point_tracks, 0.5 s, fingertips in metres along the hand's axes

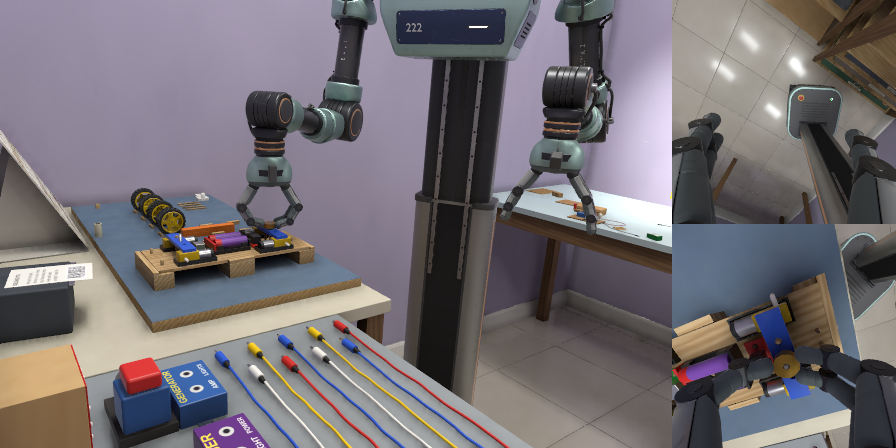R -136 7 1063, -4 96 27, 96 -4 28, 19, tips 0 -18 130, 12 18 131, -12 18 130. L 390 -10 962, -4 96 26, -89 -15 42, 126, tips 0 75 145, 12 -74 147, -12 -74 147. Base. Camera 379, 4 -96 -27
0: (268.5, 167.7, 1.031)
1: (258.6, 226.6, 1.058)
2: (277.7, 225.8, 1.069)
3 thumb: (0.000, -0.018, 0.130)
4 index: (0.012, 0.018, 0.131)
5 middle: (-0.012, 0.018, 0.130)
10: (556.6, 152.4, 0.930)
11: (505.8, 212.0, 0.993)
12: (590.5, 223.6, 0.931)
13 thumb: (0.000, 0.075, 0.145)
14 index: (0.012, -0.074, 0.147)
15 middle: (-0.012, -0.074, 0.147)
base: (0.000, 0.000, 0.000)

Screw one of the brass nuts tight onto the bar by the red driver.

0: (269.1, 167.5, 1.031)
1: (263.2, 225.4, 1.066)
2: (273.8, 226.6, 1.061)
3 thumb: (0.000, -0.002, 0.118)
4 index: (0.012, 0.003, 0.123)
5 middle: (-0.012, 0.003, 0.122)
10: (556.6, 152.4, 0.930)
11: (505.9, 212.0, 0.993)
12: (590.6, 223.6, 0.931)
